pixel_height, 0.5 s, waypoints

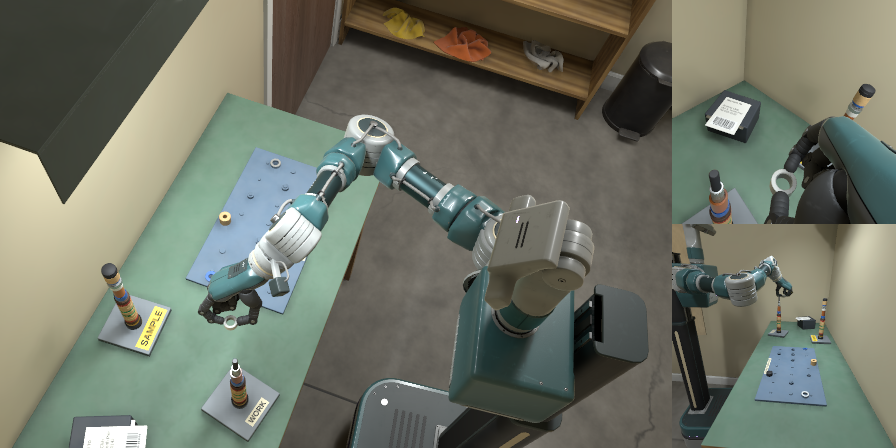R -88 1061 423, 0 92 -40, -100 1 0, 11, tips 18 29 106, 18 64 107, 7 45 63, -10 42 56, -22 42 51. Camera 1332, 8 85 52, 100 -10 0

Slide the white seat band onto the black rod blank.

R232343278500486500489t501505498i501494498m500500500r500500500l500500500
